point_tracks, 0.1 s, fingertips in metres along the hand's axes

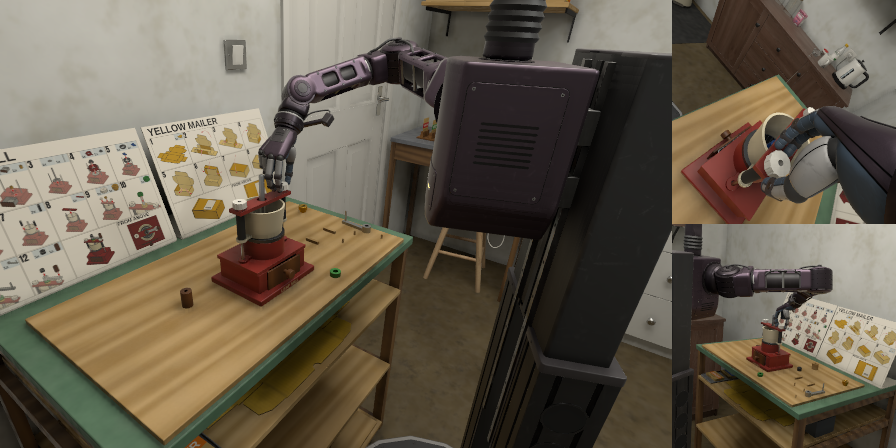R -117 -88 872, -5 90 44, -39 39 -84, 33, tips 13 17 105, 20 63 106, 5 62 105, -8 34 56, -18 33 50. Base. Camera 523, 5 -90 -43
0: (280.5, 127.1, 0.819)
1: (287.1, 178.8, 0.894)
2: (275.0, 186.2, 0.850)
3 thumb: (0.013, 0.017, 0.105)
4 index: (0.020, 0.063, 0.106)
5 middle: (0.005, 0.062, 0.105)
6 ring: (-0.008, 0.034, 0.056)
7 little: (-0.018, 0.033, 0.050)
base: (0.000, 0.000, 0.000)

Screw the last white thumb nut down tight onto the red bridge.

0: (280.6, 127.0, 0.818)
1: (281.2, 178.3, 0.894)
2: (281.3, 186.8, 0.847)
3 thumb: (0.013, 0.016, 0.105)
5 middle: (0.005, 0.063, 0.105)
7 little: (-0.018, 0.033, 0.049)
